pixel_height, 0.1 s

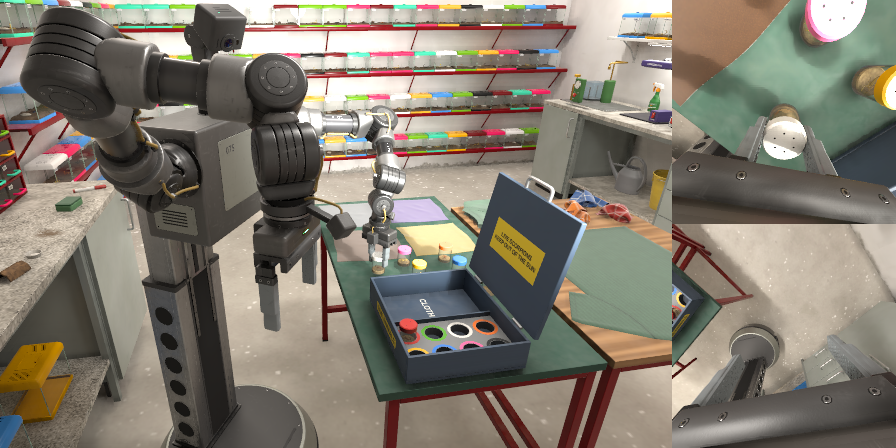R -63 360 536, 0 100 0, -35 0 -94, 110. L 139 737 1310, 0 100 -1, 71 -1 -70, 45. Base. Camera 799, 0 42 91, 100 0 0

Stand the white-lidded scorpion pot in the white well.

R291296439 L378252091500500500490 B500500500
